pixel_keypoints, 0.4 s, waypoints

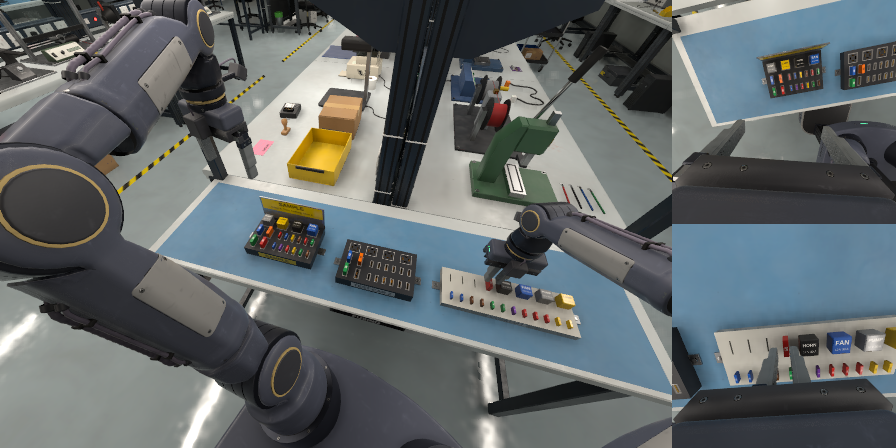R 408 139 655, 0 66 76, 96 21 -18, 17. L -218 -127 523, 0 66 76, 85 39 -34, 110. Base. Camera 651, 0 -65 -76

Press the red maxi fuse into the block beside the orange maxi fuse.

R676550535645584530659589530 L372319501 B500500500
